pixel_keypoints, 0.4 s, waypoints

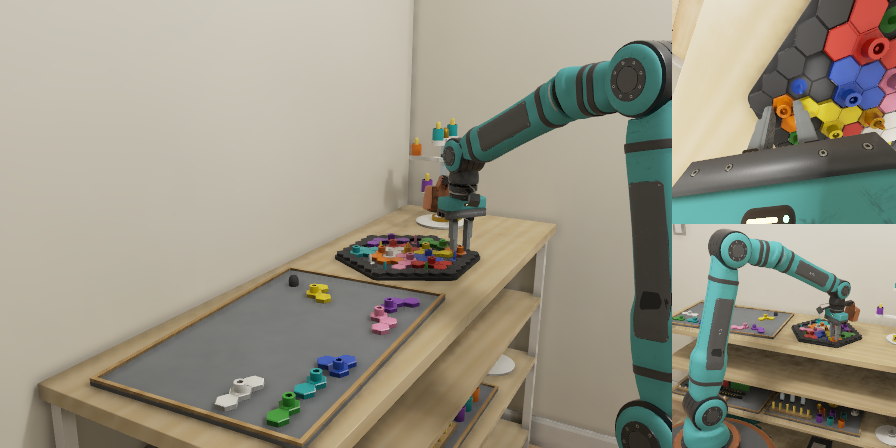R 307 51 1621, 0 96 26, -93 9 -35, 26. Camera 511, 0 -97 -26

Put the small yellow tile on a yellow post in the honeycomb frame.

R614439479622508480602512478
